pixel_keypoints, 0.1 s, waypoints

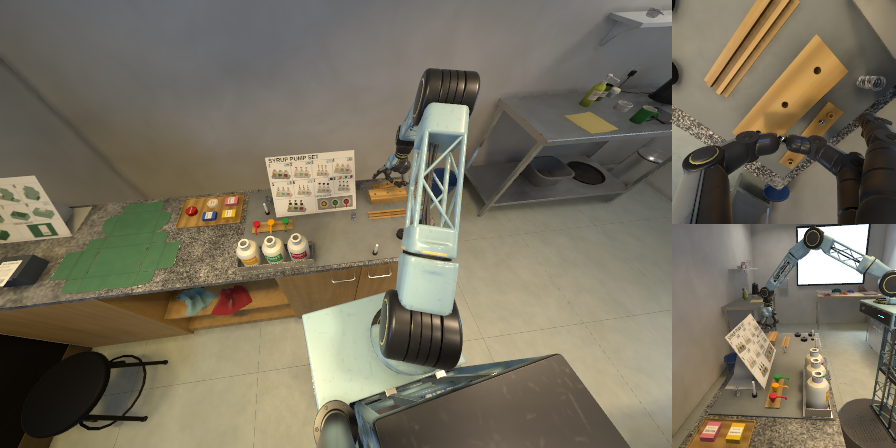R 303 -217 1183, 0 57 82, -73 -56 39, 7, tips 0 -18 158, 30 103 172, 0 12 160, -30 103 172. Base. Camera 940, 0 -58 -81

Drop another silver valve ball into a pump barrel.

R559423418555452427553451422t500503499i500498501m500495497r500498501 B500500499
